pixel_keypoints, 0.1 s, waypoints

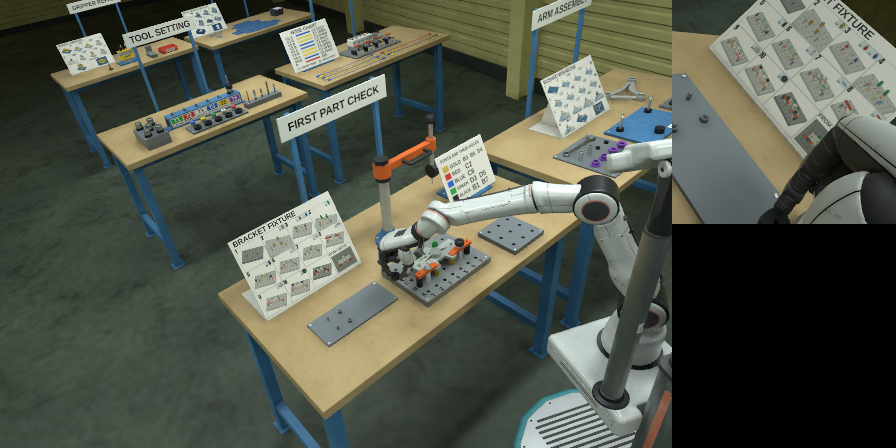R 197 165 1650, 9 80 60, -86 -24 45, 14, tips 22 41 176, 22 89 178, 10 64 89, -15 61 79, -31 59 72. Base. Camera 1211, -14 -81 -57

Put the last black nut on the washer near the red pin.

R565523501568566502563564498t502516496i503483495m500499501r500500500l501500500 B500501500
